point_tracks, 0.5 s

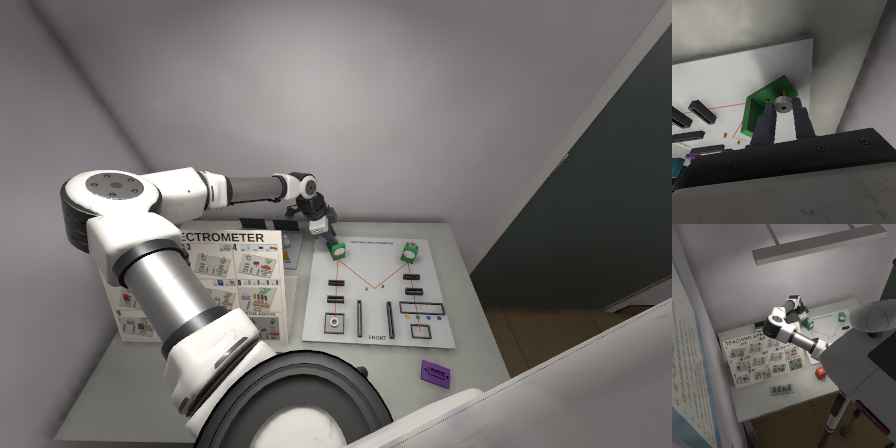R -12 44 762, 34 62 70, -2 -74 67, 23. Base. Head -20 48. Camera 655, 0 -67 -74
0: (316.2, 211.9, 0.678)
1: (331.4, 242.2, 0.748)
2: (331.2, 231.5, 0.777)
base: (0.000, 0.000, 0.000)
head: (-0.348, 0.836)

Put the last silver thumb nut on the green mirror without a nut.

0: (316.6, 214.9, 0.688)
1: (331.4, 243.4, 0.761)
2: (331.3, 235.0, 0.784)
head: (-0.350, 0.837)
